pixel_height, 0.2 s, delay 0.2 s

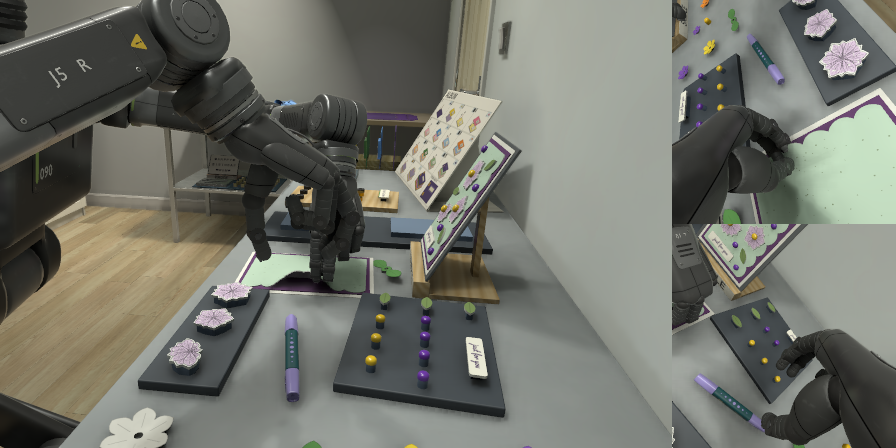R -36 183 462, -1 100 0, 97 1 23, 50, tips 15 14 124, 24 79 125, 6 79 125, -10 40 66, -22 39 60. L -12 298 668, -2 98 19, -3 -19 98, 0, tips 16 -50 122, 23 -64 125, 6 -59 124, -10 -43 56, -22 -42 51. Base. Camera 325, 1 32 95, 100 -3 0

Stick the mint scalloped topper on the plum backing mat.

R295245143500500500501t500500500i500500500m500500501r500500500l500500500 L322268026492500498500t500501499i501499500m500499501r500500500l501501501 B500500500
